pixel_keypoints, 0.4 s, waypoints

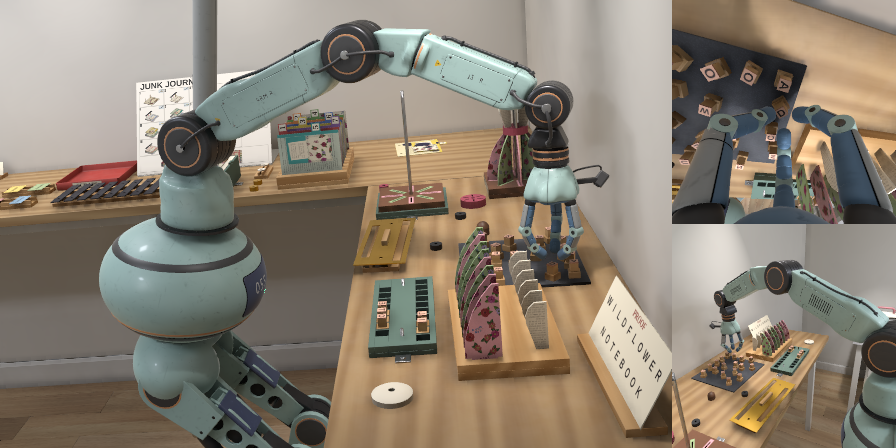R 376 44 1459, 9 96 26, -38 27 -88, 23, tips 0 -19 146, 17 10 146, -16 10 146. Base. Camera 604, -11 -94 -31

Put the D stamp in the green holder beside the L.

R714456504717549506712562503i500500500m500499501 B500500500
